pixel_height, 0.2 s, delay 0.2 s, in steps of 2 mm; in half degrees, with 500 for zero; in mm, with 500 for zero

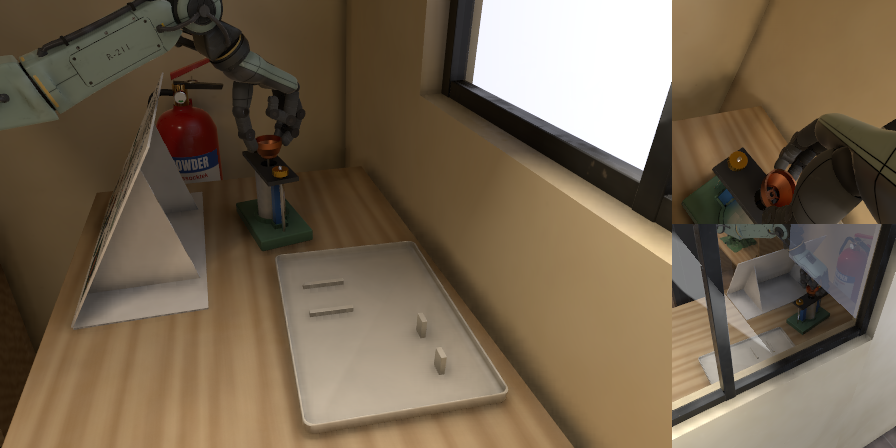R -123 308 867, 0 100 0, 76 0 66, 43, tips 20 24 149, 31 86 150, 8 86 149, -13 52 67. Camera 1289, 0 49 87, 100 0 0

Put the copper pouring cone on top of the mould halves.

R267144484500500500485t501510499i499495499m500496499r500500500
